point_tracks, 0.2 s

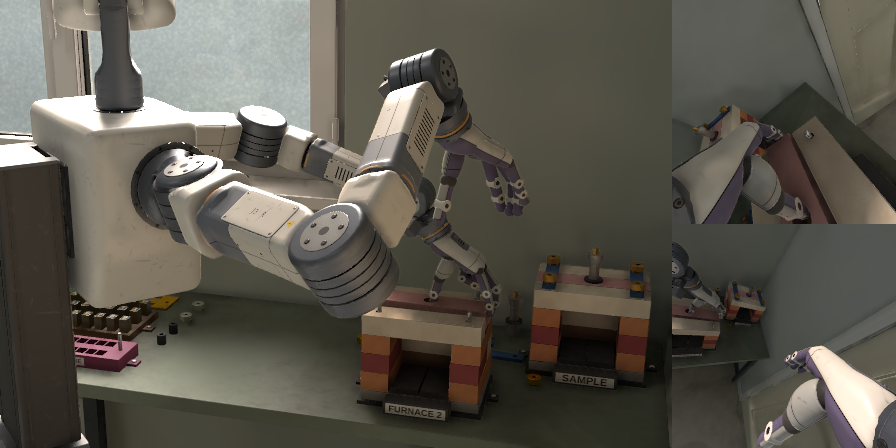R 192 -18 1415, -1 95 30, 85 -15 50, 96, tips 15 -12 123, 21 106 124, 4 106 125, -13 107 122, -28 104 102. L 236 153 1890, -2 95 31, -96 -11 26, 94, tips 15 6 124, 23 -102 125, 6 -102 125, -10 -43 56, -22 -42 51. Base. Camera 896, 0 -95 -30
0: (475.4, 126.3, 1.379)
1: (438.5, 216.2, 1.386)
2: (502.9, 204.2, 1.444)
3: (0.015, -0.012, 0.123)
4: (0.021, 0.106, 0.124)
5: (0.004, 0.106, 0.125)
6: (-0.013, 0.107, 0.122)
7: (-0.028, 0.104, 0.102)
10: (464.8, 243.9, 1.852)
11: (431.1, 300.2, 1.905)
12: (490.9, 308.1, 1.875)
13: (0.015, 0.006, 0.124)
14: (0.023, -0.102, 0.125)
15: (0.006, -0.102, 0.125)
16: (-0.010, -0.043, 0.056)
17: (-0.022, -0.042, 0.051)
base: (0.000, 0.000, 0.000)

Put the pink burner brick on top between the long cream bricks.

0: (475.3, 126.5, 1.379)
1: (438.3, 216.4, 1.386)
2: (502.8, 204.4, 1.444)
10: (464.8, 247.5, 1.854)
11: (434.7, 304.0, 1.905)
12: (486.6, 311.2, 1.878)
13: (0.017, -0.041, 0.122)
14: (0.021, -0.075, 0.128)
15: (0.006, -0.080, 0.125)
17: (-0.021, -0.042, 0.051)
